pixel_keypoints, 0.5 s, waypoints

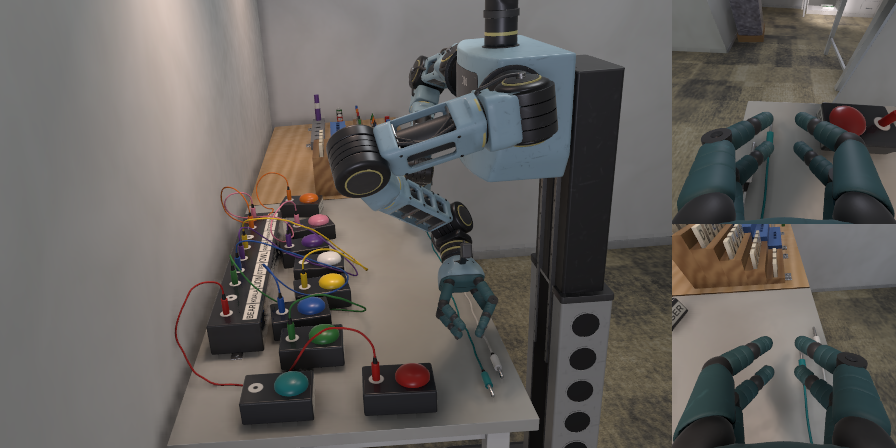R 220 -90 1751, 5 21 98, 100 -4 -5, 22, tips 19 -19 131, 19 19 131, -19 19 131, -19 -19 131. L 238 183 1089, 6 84 -54, -100 6 -1, 22, tips 19 19 131, 19 -19 131, -19 -19 131, -19 19 131. Base. Camera 705, -8 -92 -38

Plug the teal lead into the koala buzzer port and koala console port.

R590456517578470516595468517t500501500i500500500m500500500r500500500 L636603501634692497660690496t500500500i500501500m500500500r500500500 B500500500
